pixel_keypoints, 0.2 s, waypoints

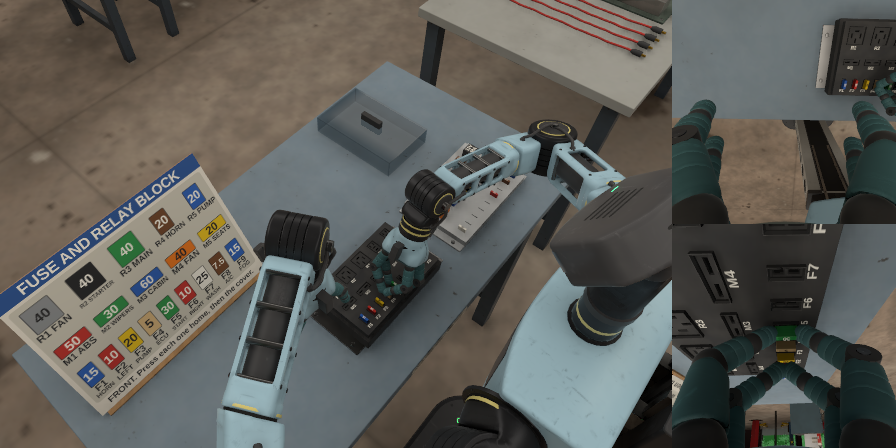R 107 123 1078, -27 80 53, 75 52 -41, 13, tips 18 -13 129, 19 16 131, -19 6 128, -19 -5 128. L -43 147 843, 2 58 82, 66 -62 42, 112, tips 19 66 131, 19 -66 131, -19 -66 131, -19 66 131. Base. Camera 1026, -2 -58 -82

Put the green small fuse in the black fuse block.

R575517491544578495562598490t500491501i500507500m500512502r500487502 L466582500499596500442684500 B500500500
